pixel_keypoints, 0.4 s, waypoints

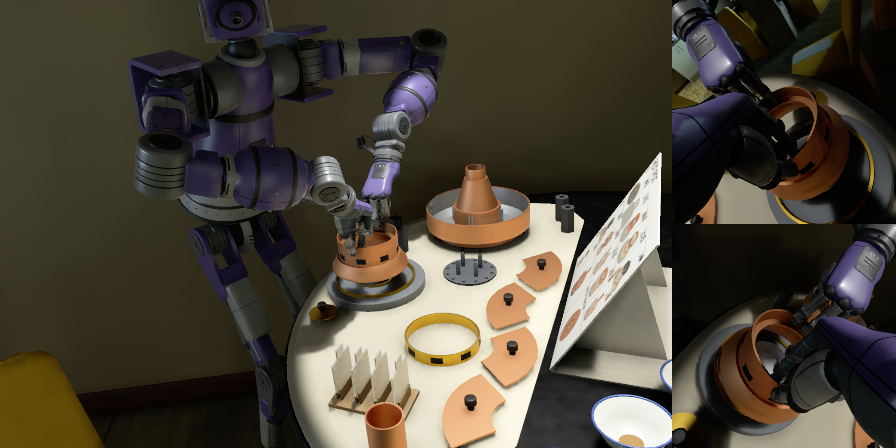R 40 52 1290, 13 91 40, 45 -41 79, 0, tips 16 41 124, 26 54 126, 8 54 125, -10 42 56. L 97 -3 1393, 13 91 39, 42 -41 81, 0, tips 18 -41 124, 29 -54 125, 8 -54 125, -10 -43 56. Base. Camera 712, -14 -91 -40

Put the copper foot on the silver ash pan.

R514457518519536518523530518t503533482i494481491m497483491r500500500 L538424518545492520541499516t502468482i491518491m497516491r500499499 B500500500
